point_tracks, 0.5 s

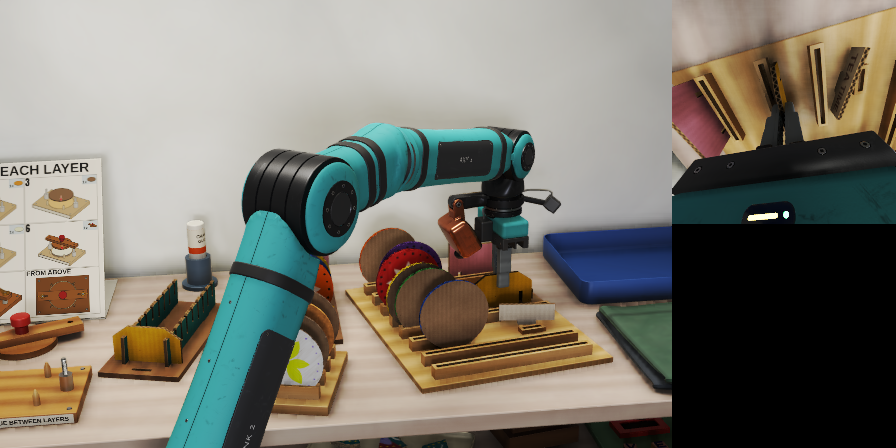R 285 95 1750, 3 95 32, 26 30 -92, 5. Camera 716, -3 -95 -32
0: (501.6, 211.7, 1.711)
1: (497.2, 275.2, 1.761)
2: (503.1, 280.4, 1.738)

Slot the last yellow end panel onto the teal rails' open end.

0: (499.5, 183.3, 1.696)
1: (495.7, 248.6, 1.743)
2: (500.4, 252.4, 1.725)
